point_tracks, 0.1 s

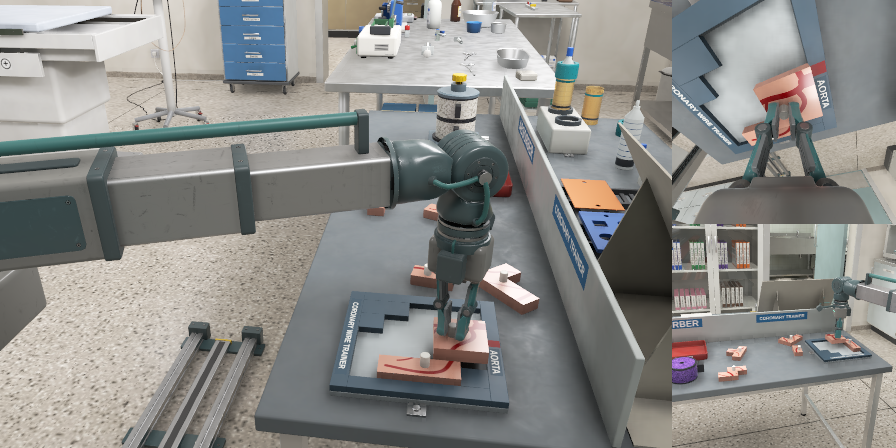R 158 135 798, 0 90 44, 88 20 -43, 12. Base. Camera 537, -1 -90 -44
0: (460.2, 244.7, 0.745)
1: (440.9, 320.2, 0.804)
2: (463.9, 326.8, 0.791)
base: (0.000, 0.000, 0.000)

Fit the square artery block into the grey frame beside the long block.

0: (459.8, 248.9, 0.748)
1: (444.8, 325.0, 0.805)
2: (459.2, 329.2, 0.796)
